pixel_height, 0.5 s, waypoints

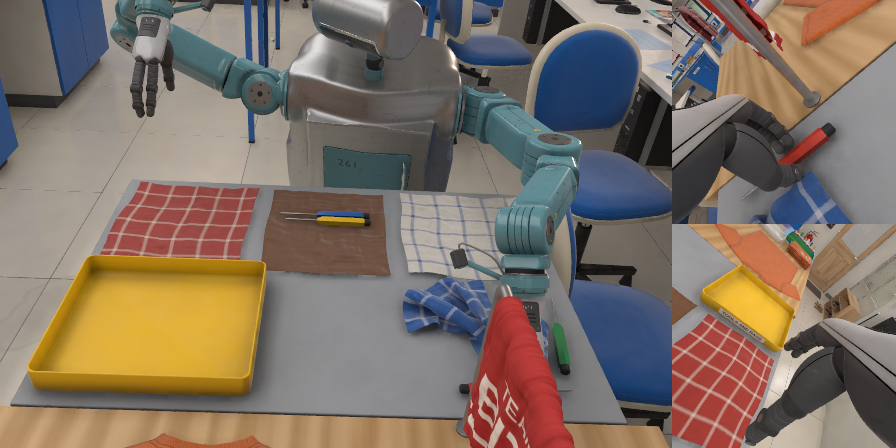R -298 453 1052, 0 100 0, -13 0 -99, 96, tips 15 -12 123, 21 106 124, 4 106 125. L 270 667 593, 0 100 0, -3 0 100, 26, tips 15 -26 124, 21 -68 126, 4 -68 126. Base. Camera 685, 3 56 83, 100 -5 0

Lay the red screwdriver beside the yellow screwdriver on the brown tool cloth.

R158096232 L503387014500500500489t500495500i500506500m500506500 B500500500
